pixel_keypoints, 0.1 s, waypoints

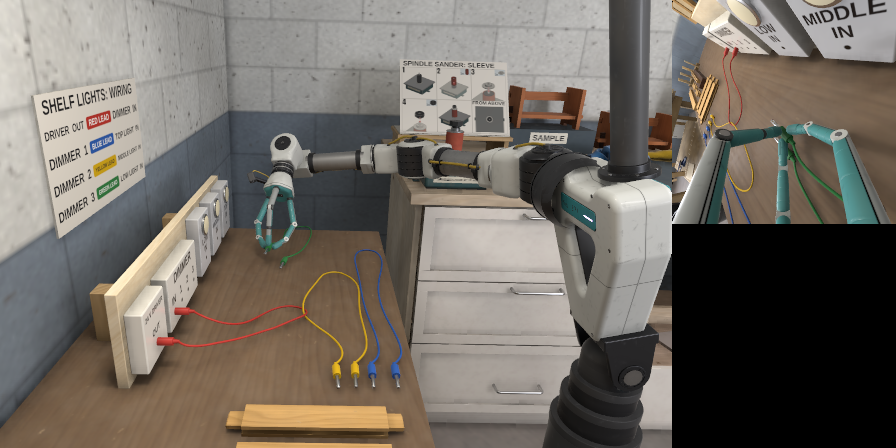R -169 50 1232, -11 88 -46, 6 47 88, 11, tips 0 -10 198, 11 5 199, -12 5 199. Base. Camera 529, 3 -94 -35

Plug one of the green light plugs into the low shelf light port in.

R440464498432522502433528495t500501500i494498498m508499498 B500500500
